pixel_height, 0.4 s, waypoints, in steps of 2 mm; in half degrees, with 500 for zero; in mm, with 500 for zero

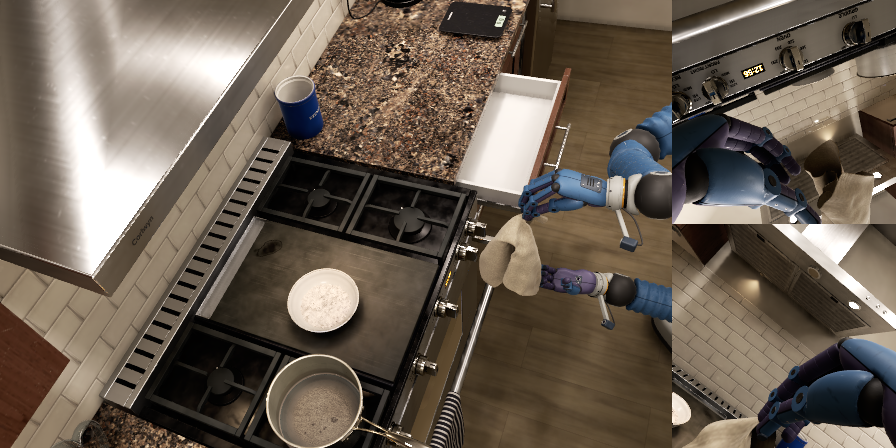R 209 1039 763, -71 69 15, -64 -72 28, 0, tips 14 32 145, 21 40 142, 6 45 143, -10 39 136. L 302 1355 790, -40 -86 -31, 88 -27 -40, 38, tips 15 -15 144, 23 -68 142, 6 -68 142, -10 -69 137. Camera 2310, -14 79 60, 99 17 0

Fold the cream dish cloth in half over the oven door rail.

R527212635500500500500t503527496i498487492m499490495r500500500 L548278477510500497499t500501500i500500500m500500500r500499500
